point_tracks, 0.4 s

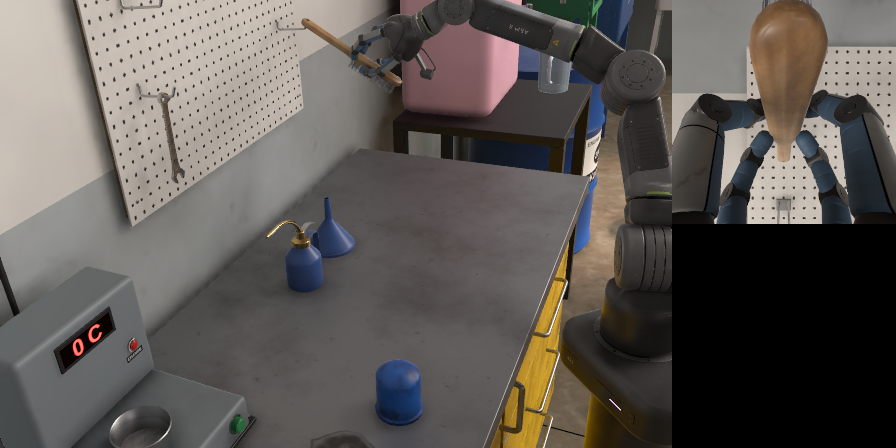R 63 -365 1549, -74 30 60, -67 -26 -69, 34, tips 0 -24 146, 25 0 146, 2 26 146, -25 -1 145. Camera 1694, -7 -87 -48
0: (406.6, 33.5, 1.477)
1: (371.0, 63.8, 1.568)
2: (355.5, 53.5, 1.531)
3: (0.000, -0.024, 0.146)
4: (0.025, 0.000, 0.146)
5: (0.002, 0.026, 0.146)
6: (-0.025, -0.001, 0.145)

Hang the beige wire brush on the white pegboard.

0: (403.6, 43.5, 1.491)
1: (365.0, 69.4, 1.575)
2: (354.3, 62.0, 1.548)
3: (0.000, -0.015, 0.142)
4: (0.010, -0.010, 0.138)
5: (-0.009, 0.010, 0.138)
6: (-0.009, 0.010, 0.138)
